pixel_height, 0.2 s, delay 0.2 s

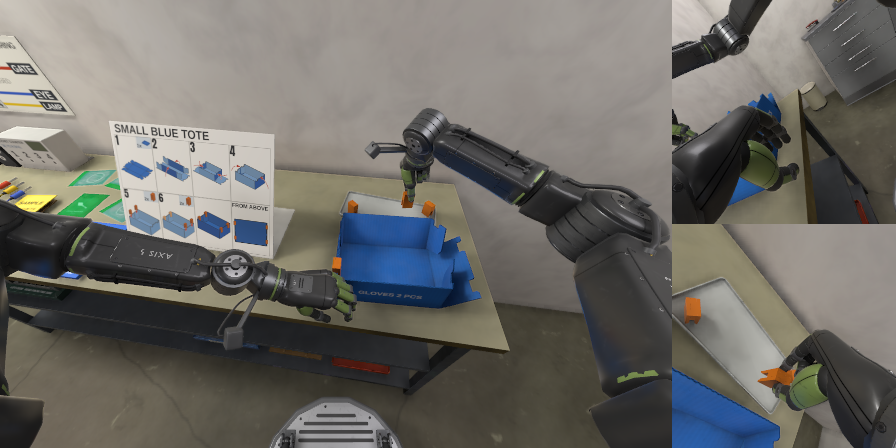R 201 408 507, 19 97 -17, 10 15 98, 4, tips 13 32 124, 16 57 126, 7 44 69, -10 40 61, -21 40 55. L 1 478 201, 42 91 -1, -91 42 1, 31, tips 15 -24 124, 21 -69 125, 4 -70 125, -13 -70 121, -27 -72 109. Base. Head 0 46. Camera 521, 0 72 70, 100 0 0

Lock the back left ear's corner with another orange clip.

R406182160499487500496t507532486i507468483m500500497r500500496l500500498 L335315043t500500500i500499500m500500500r501501500l500500500 B500500500
